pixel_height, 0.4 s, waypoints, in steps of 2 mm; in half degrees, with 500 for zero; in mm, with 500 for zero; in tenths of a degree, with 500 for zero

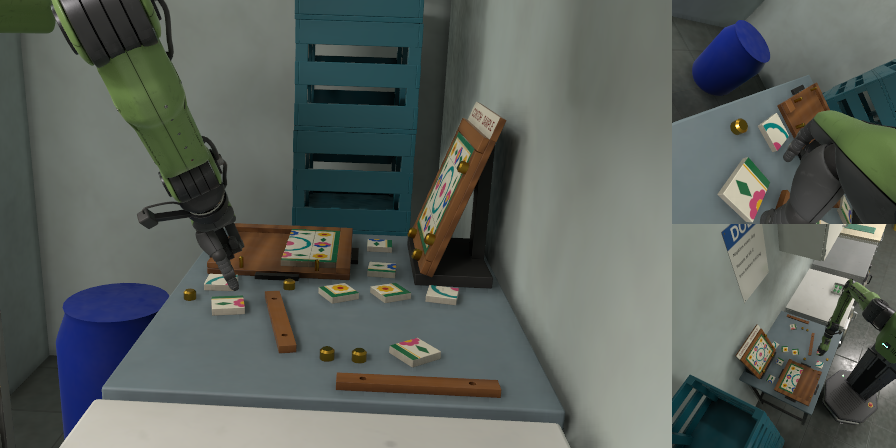R -158 386 1040, 38 92 7, -23 2 97, 41, tips 15 9 124, 15 85 125, 6 43 74, -10 40 66. Base. Camera 1283, 1 27 96, 100 -3 0

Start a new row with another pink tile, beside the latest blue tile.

R225299428505505489499t500500500i500500500m500500500r500500500 B500500500
